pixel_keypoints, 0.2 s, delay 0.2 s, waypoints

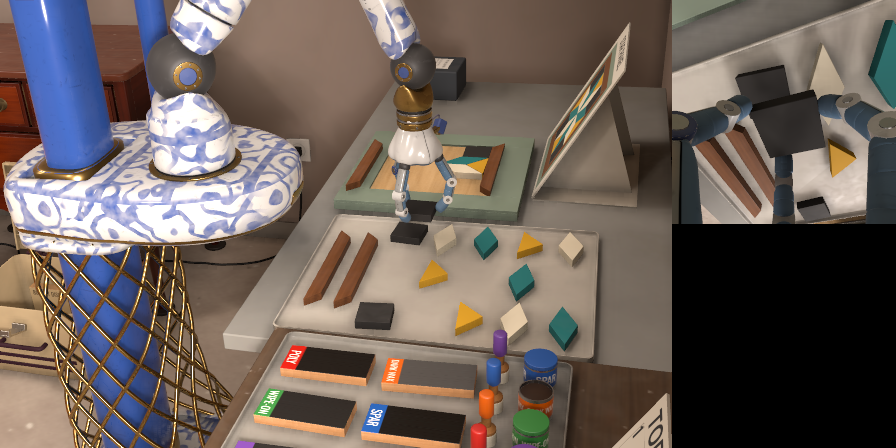R 142 -34 1589, 7 89 46, 45 38 -81, 62, tips 0 -39 147, 34 20 147, -34 19 147. Base. Camera 1594, -7 -88 -46

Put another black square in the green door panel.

R601339561591420555611439564t500503500i496497499m504498499 B501500500
